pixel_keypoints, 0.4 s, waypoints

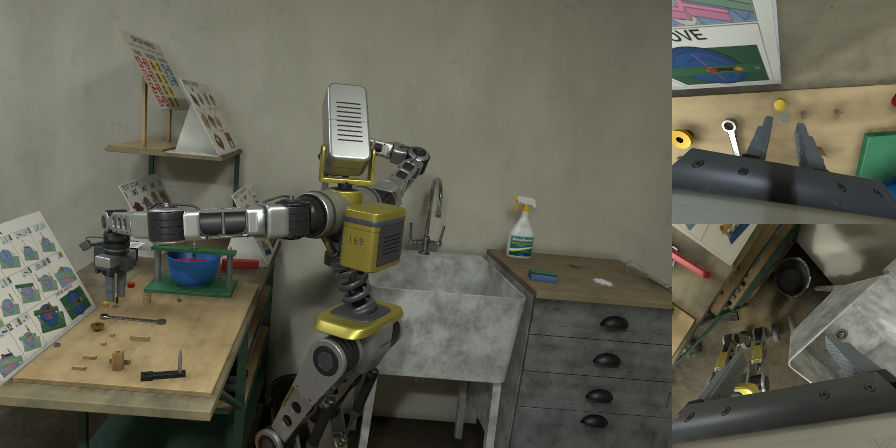R -7 -108 1934, -9 98 20, 56 -12 82, 110. L -607 195 1446, -9 97 20, 28 -17 95, 32. Base. Camera 580, 9 -98 -20

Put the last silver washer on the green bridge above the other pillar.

L281555505287612504274621504 B500500500
